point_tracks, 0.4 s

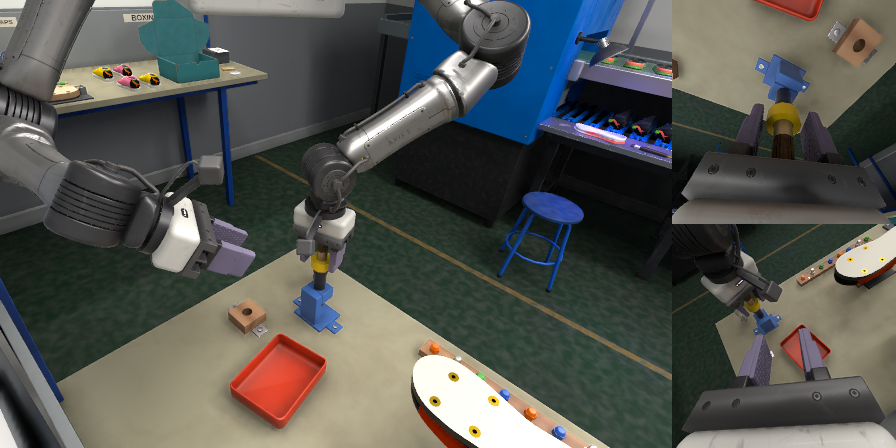R -133 37 526, 71 33 62, 39 55 -74, 36. L -27 60 722, -8 82 56, -90 -31 32, 47. Base. Camera 1430, 8 -82 -56
0: (144.4, 220.2, 0.452)
1: (231.3, 238.3, 0.546)
2: (239.7, 263.5, 0.505)
10: (324.9, 199.6, 0.654)
11: (304.4, 249.5, 0.732)
12: (336.9, 261.9, 0.711)
base: (0.000, 0.000, 0.000)

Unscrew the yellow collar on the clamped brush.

10: (325.0, 199.1, 0.654)
11: (306.4, 254.7, 0.719)
12: (334.5, 255.8, 0.723)
